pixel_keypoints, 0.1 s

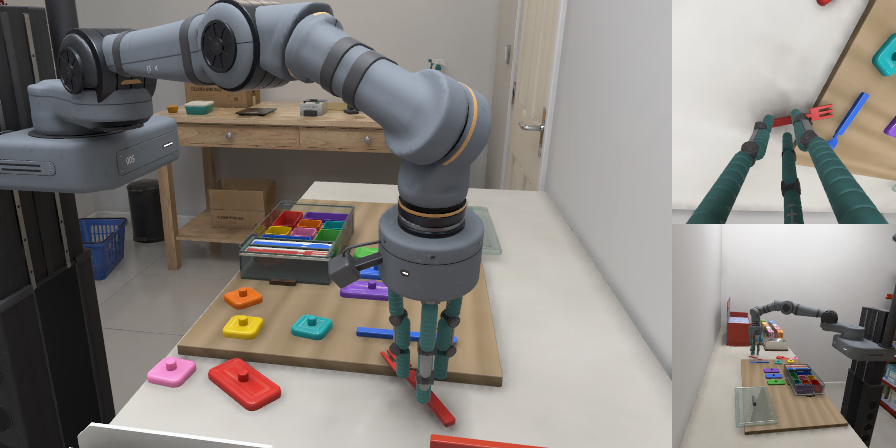R 98 170 631, 3 87 49, -82 -26 51, 33. Base. Camera 409, 0 -95 -33

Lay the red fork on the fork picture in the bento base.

R589612514606750512564723512 B500500500
